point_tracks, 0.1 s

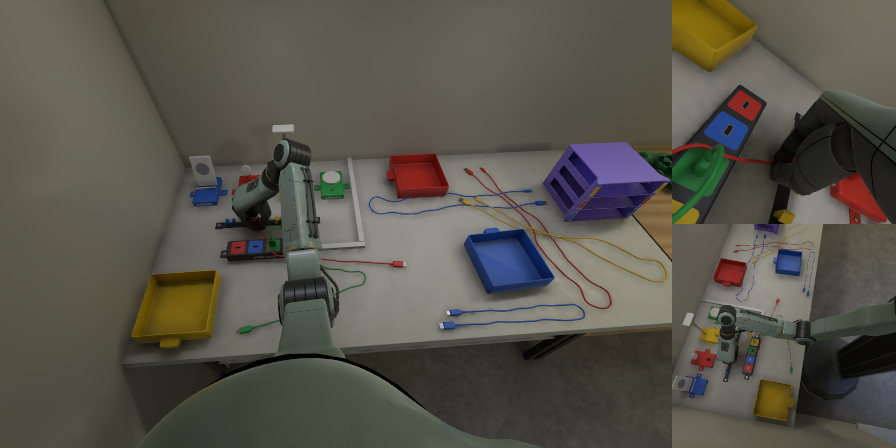R -225 3 893, -1 62 78, -100 1 -2, 0, tips 19 44 149, 22 66 151, 8 53 82, -14 50 72. Base. Head -17 51. Camera 720, 0 -62 -78
0: (247.0, 194.8, 0.800)
1: (259.3, 224.1, 0.893)
2: (252.2, 224.1, 0.893)
3: (0.019, 0.044, 0.149)
4: (0.022, 0.066, 0.151)
5: (0.008, 0.053, 0.082)
6: (-0.014, 0.050, 0.072)
base: (0.000, 0.000, 0.000)
head: (-0.298, 0.899)

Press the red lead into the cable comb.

0: (247.1, 195.0, 0.800)
1: (263.9, 224.2, 0.895)
2: (247.8, 224.3, 0.894)
3: (0.019, 0.026, 0.148)
4: (0.018, 0.091, 0.149)
5: (0.008, 0.053, 0.089)
6: (-0.014, 0.049, 0.079)
head: (-0.295, 0.898)
